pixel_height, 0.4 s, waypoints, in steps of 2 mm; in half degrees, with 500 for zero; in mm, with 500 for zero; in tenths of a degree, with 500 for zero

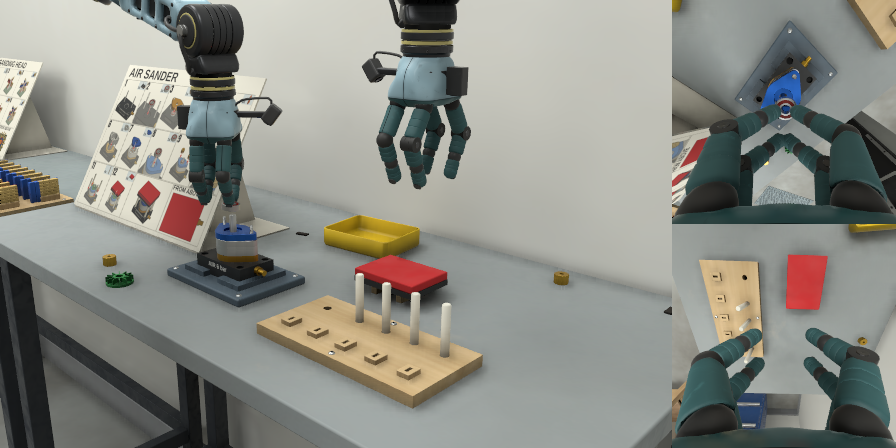R 103 189 837, 0 100 0, 68 0 74, 44, tips 18 -30 131, 19 30 131, -19 31 131, -19 -31 131. L -165 251 962, -1 100 0, -9 0 -100, 9, tips 19 14 129, 19 -11 129, -19 -5 130, -19 5 130. Base. Camera 1258, 0 29 96, 100 1 0

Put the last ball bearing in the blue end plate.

R422169534501500500501t501499500i500501500m500500500r500499500 L217194503500500495491t500490496i500517492m500518490r500482490 B500500500
